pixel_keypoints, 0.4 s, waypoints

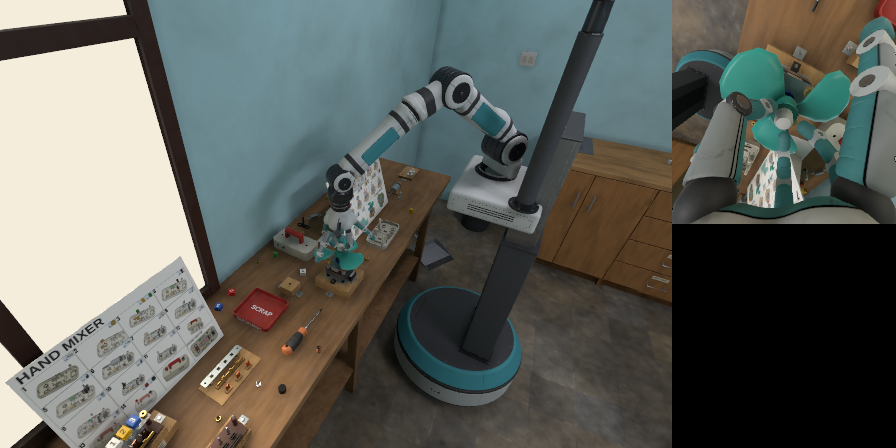R 15 69 1208, 1 81 59, -52 -50 70, 36, tips 0 -26 147, 106 -34 135, 15 21 147, -15 21 147, -106 -35 135. Base. Camera 958, 2 -80 -60

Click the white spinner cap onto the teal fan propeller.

R504467474511523467498504483t500486500i506498495m509512500r491511500l494498495 B500500500
